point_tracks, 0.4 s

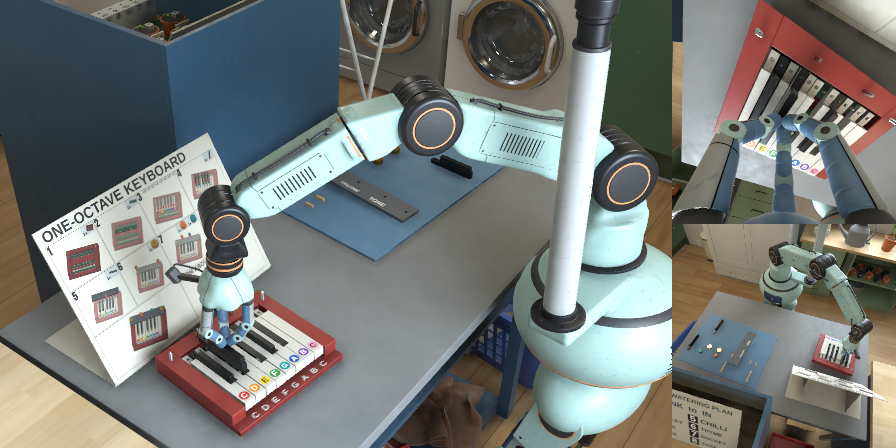R -187 194 1521, -5 83 56, 67 -39 63, 0, tips 0 -11 146, 6 3 146, -5 3 147. Base. Camera 1140, 1 -81 -59
0: (224.2, 280.6, 1.453)
1: (221.3, 338.7, 1.514)
2: (230.1, 333.3, 1.527)
3: (0.000, -0.011, 0.146)
4: (0.006, 0.003, 0.146)
5: (-0.005, 0.003, 0.147)
base: (0.000, 0.000, 0.000)

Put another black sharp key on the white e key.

0: (224.6, 282.8, 1.459)
1: (222.3, 341.0, 1.518)
2: (231.0, 335.6, 1.531)
3: (0.000, -0.001, 0.141)
4: (-0.008, -0.005, 0.137)
5: (0.010, -0.006, 0.136)
